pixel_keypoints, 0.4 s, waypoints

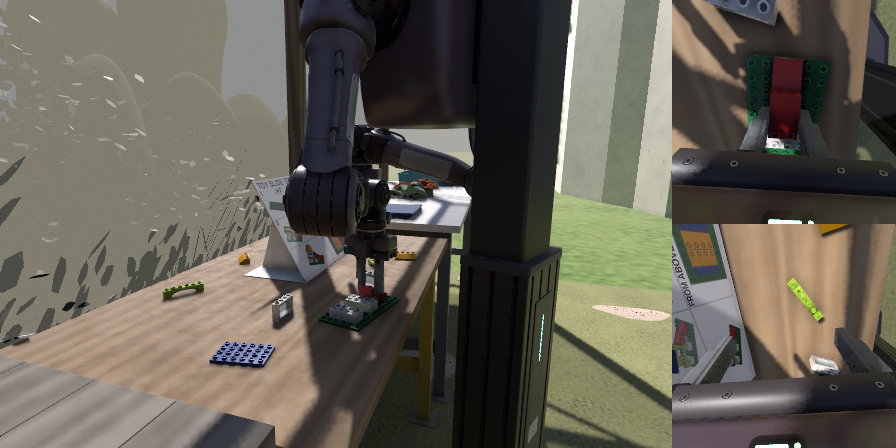R 72 -38 1192, 1 98 19, 93 6 -37, 110. L 76 141 938, 0 98 20, 83 11 -54, 30. Base. Camera 1106, -1 -98 -19

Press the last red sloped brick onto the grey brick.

R524416500503477500546481500 L532522502536600510528598492 B500500500
